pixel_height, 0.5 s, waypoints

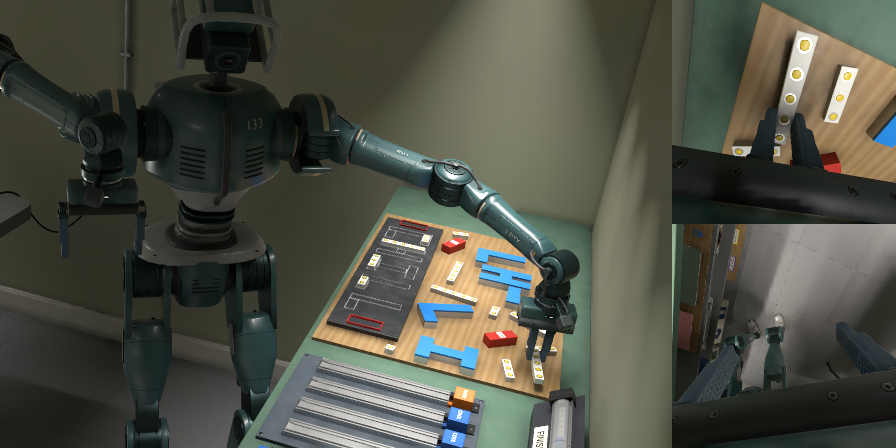R -319 689 1294, 0 100 0, -95 0 -32, 110. L 533 930 1484, 1 100 2, -99 0 12, 17. Base. Camera 977, 5 42 91, 99 -12 0

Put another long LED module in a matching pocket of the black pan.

R101247288 L503332065500542501494 B500500500
